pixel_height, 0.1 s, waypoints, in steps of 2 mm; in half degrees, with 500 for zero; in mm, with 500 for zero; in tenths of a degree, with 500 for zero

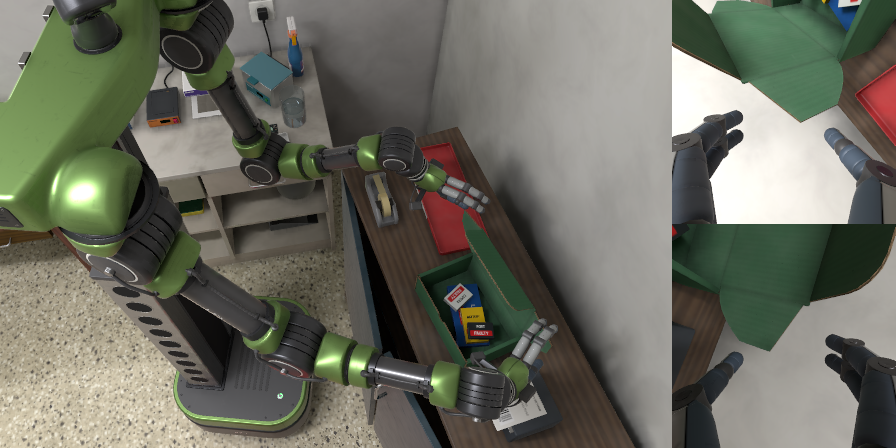R 373 1114 368, 70 27 66, -2 -92 40, 90, tips 0 -54 145, 12 53 147, -12 53 146. L 277 1122 706, 84 39 -37, -16 84 51, 89, tips 0 54 145, 12 -52 146, -12 -53 146. Base. Camera 2307, -2 86 51, 100 3 0

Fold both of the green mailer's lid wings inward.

R557338596494488491499t500500501i500500500m500500500 L475203592498484496501t500500500i500499500m500500500 B501500499
